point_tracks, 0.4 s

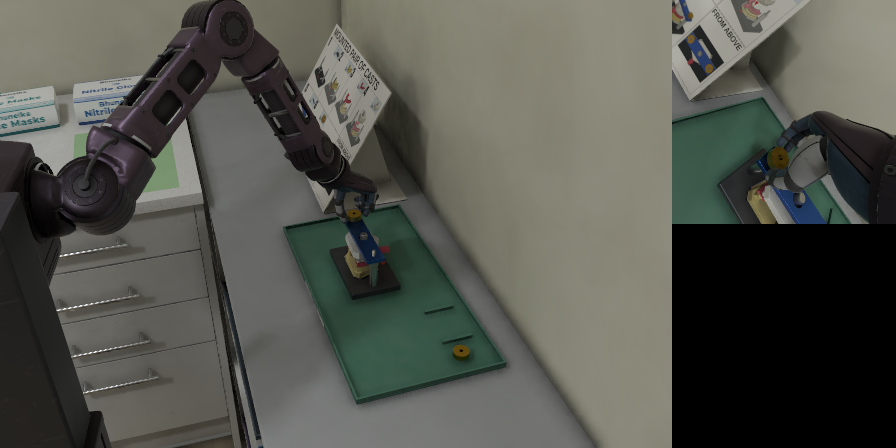R 35 -20 1423, 4 82 56, 81 -35 46, 32, tips 13 17 104, 20 62 105, 5 62 105, -8 33 54, -18 33 48. Base. Camera 903, -3 -82 -57
0: (351.9, 157.9, 1.355)
1: (342.4, 217.4, 1.411)
2: (364.2, 208.0, 1.435)
3: (0.013, 0.017, 0.104)
4: (0.020, 0.062, 0.105)
5: (0.005, 0.062, 0.105)
6: (-0.008, 0.033, 0.054)
7: (-0.018, 0.033, 0.048)
base: (0.000, 0.000, 0.000)

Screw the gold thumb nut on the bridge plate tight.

0: (352.0, 158.8, 1.354)
1: (349.6, 218.8, 1.408)
2: (357.1, 207.8, 1.437)
3: (0.013, 0.023, 0.104)
4: (0.020, 0.057, 0.105)
5: (0.005, 0.055, 0.105)
6: (-0.008, 0.033, 0.055)
7: (-0.018, 0.033, 0.050)
